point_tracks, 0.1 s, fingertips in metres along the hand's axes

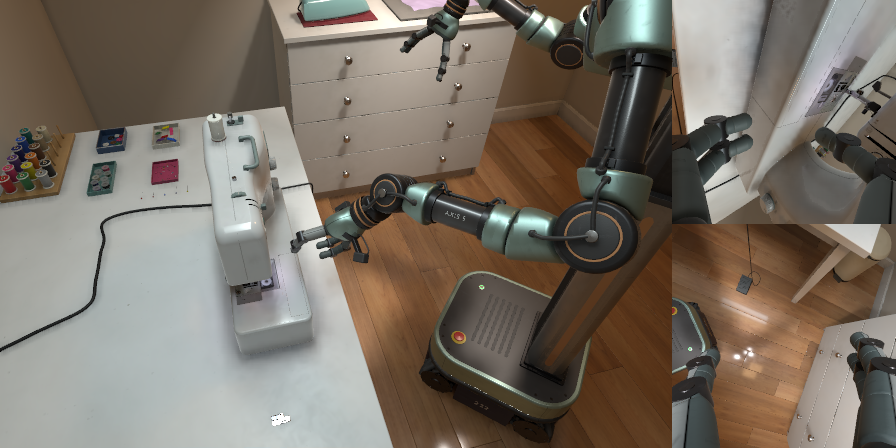R 257 -481 1316, -43 68 59, -61 -70 37, 126, tips 0 -75 146, 12 74 147, -12 74 147. L -57 53 914, -69 46 56, -66 -8 -75, 59, tips 0 39 138, 12 -38 139, -12 -38 139. Camera 1540, 0 -70 -71
0: (445.0, 22.2, 1.245)
1: (438.9, 74.9, 1.288)
2: (405.4, 47.1, 1.343)
3 thumb: (0.000, -0.075, 0.146)
4 index: (0.012, 0.074, 0.147)
5 middle: (-0.012, 0.074, 0.147)
10: (348.8, 222.2, 0.847)
11: (293.4, 248.1, 0.885)
12: (320.7, 249.6, 0.944)
13 thumb: (0.000, 0.039, 0.138)
14 index: (0.012, -0.038, 0.139)
15 middle: (-0.012, -0.038, 0.139)

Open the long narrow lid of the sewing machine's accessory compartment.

0: (445.0, 22.2, 1.245)
1: (438.9, 74.9, 1.289)
2: (405.4, 47.1, 1.343)
10: (345.7, 224.5, 0.847)
11: (290.6, 250.5, 0.885)
12: (318.2, 251.9, 0.944)
14 index: (0.012, -0.038, 0.138)
15 middle: (-0.012, -0.038, 0.138)
